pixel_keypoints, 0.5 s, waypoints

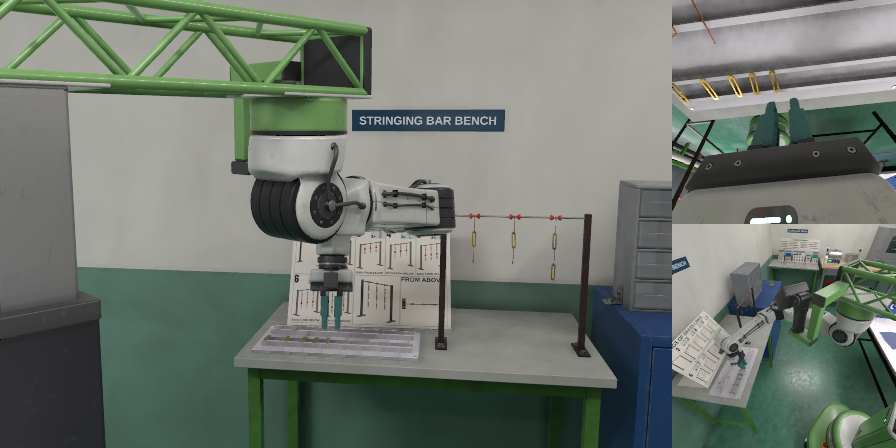R -11 227 1551, -2 99 -12, 100 1 -7, 18. Base. Camera 1337, 0 -99 -14

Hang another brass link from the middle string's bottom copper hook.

R492581506483658507499659507 B500500500
